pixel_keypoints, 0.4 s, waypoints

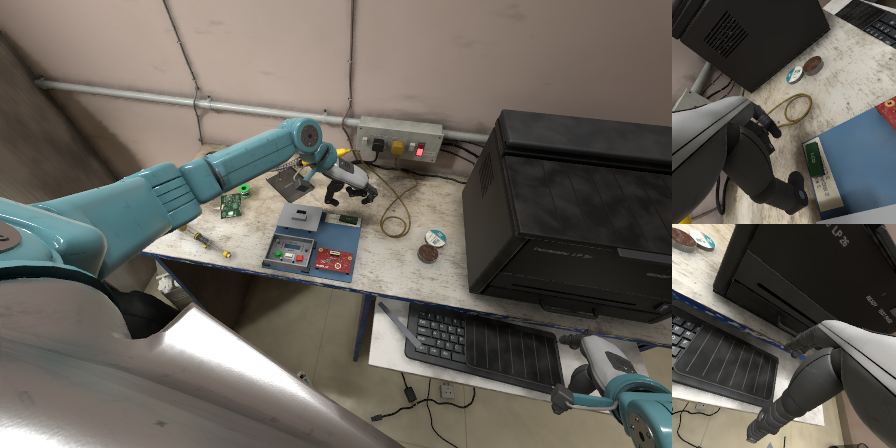R 381 248 511, 0 60 80, 52 -69 51, 96, tips 15 -12 123, 21 106 124, 4 106 125. L 34 -48 747, 0 60 80, -100 5 -4, 35, tips 16 -13 111, 15 -81 112, 6 -44 74. Base. Head 31 53. Camera 626, 0 -60 -80

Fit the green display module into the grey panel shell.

L515424524502474525524477517t500500500i500499501m500500500 B500500500
